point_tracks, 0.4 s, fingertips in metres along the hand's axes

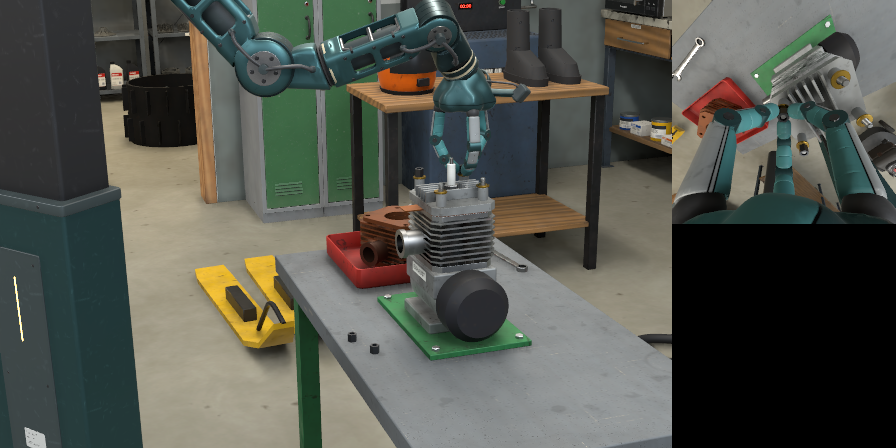R 208 -96 1657, 3 96 29, -73 22 -65, 13, tips 0 -16 151, 12 7 152, -12 7 153. Base. Camera 664, -3 -95 -30
0: (463.2, 90.6, 1.622)
1: (468.8, 162.1, 1.667)
2: (455.8, 165.6, 1.646)
3 thumb: (0.000, -0.016, 0.151)
4 index: (0.012, 0.007, 0.152)
5 middle: (-0.012, 0.007, 0.153)
base: (0.000, 0.000, 0.000)

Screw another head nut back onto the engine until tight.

0: (463.5, 91.0, 1.622)
1: (461.4, 161.9, 1.672)
2: (464.4, 166.5, 1.642)
3 thumb: (0.000, -0.019, 0.152)
4 index: (0.010, 0.005, 0.153)
5 middle: (-0.011, 0.006, 0.152)
